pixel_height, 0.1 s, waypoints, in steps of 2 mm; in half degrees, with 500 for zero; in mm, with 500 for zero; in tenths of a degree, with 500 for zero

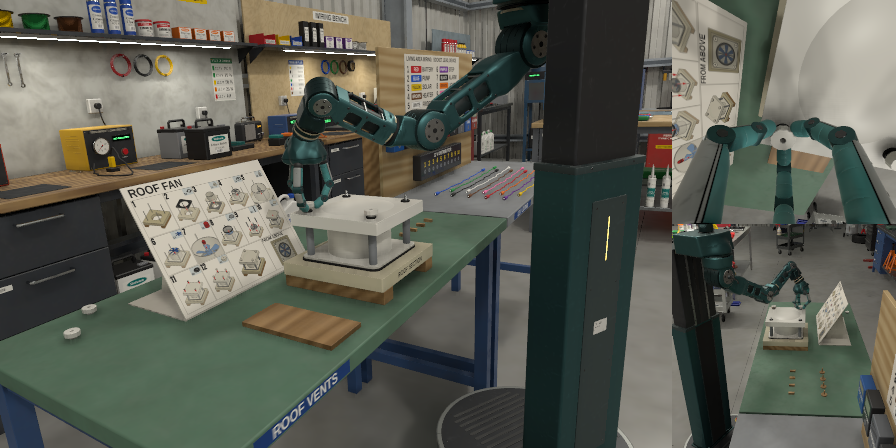R -76 243 1107, 1 100 -1, 66 -1 -75, 23, tips 0 -20 151, 15 9 150, -19 11 151. Base. Camera 1233, -2 26 97, 100 6 0

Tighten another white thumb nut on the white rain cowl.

R306202496501530500486t500524486i472484480m532482477 B500500500
